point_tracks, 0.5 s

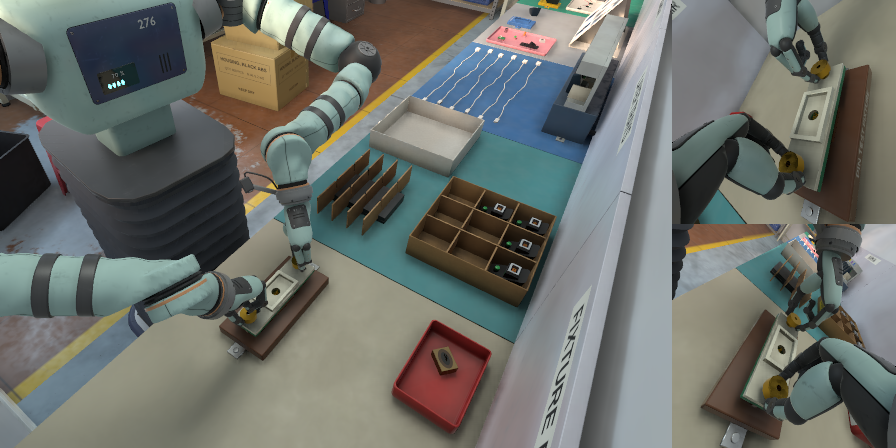R -146 151 678, -4 71 71, 72 -47 51, 10, tips 11 23 104, 13 56 105, 6 36 59. L -70 68 764, -3 70 71, -35 -68 65, 10, tips 14 -24 104, 12 -57 105, 6 -36 59. Base. Camera 657, 3 -70 -71
0: (238.6, 267.9, 0.593)
1: (239.8, 318.3, 0.670)
2: (254.9, 307.8, 0.686)
3: (0.011, 0.023, 0.104)
4: (0.013, 0.056, 0.105)
5: (0.006, 0.036, 0.059)
10: (295.1, 213.2, 0.678)
11: (295.3, 253.3, 0.773)
12: (299.9, 264.9, 0.754)
13: (0.014, -0.024, 0.104)
14: (0.012, -0.057, 0.105)
15: (0.006, -0.036, 0.059)
base: (0.000, 0.000, 0.000)

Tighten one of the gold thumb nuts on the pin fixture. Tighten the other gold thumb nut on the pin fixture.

0: (237.0, 267.6, 0.594)
1: (241.0, 311.8, 0.679)
2: (252.7, 313.3, 0.678)
3: (0.015, 0.039, 0.099)
4: (0.015, 0.041, 0.100)
5: (0.006, 0.036, 0.053)
10: (295.6, 213.5, 0.678)
11: (301.3, 255.7, 0.770)
12: (295.2, 262.7, 0.757)
13: (0.013, -0.032, 0.103)
14: (0.014, -0.047, 0.103)
15: (0.006, -0.036, 0.055)
